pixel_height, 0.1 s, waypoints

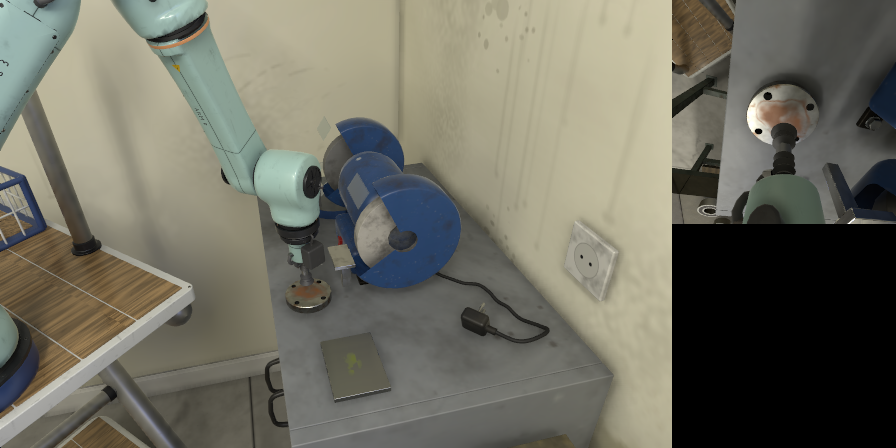R -79 504 644, 4 100 3, 74 -5 67, 40. Camera 542, -3 52 85, 100 6 0

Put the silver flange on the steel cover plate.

R307288022501500499460
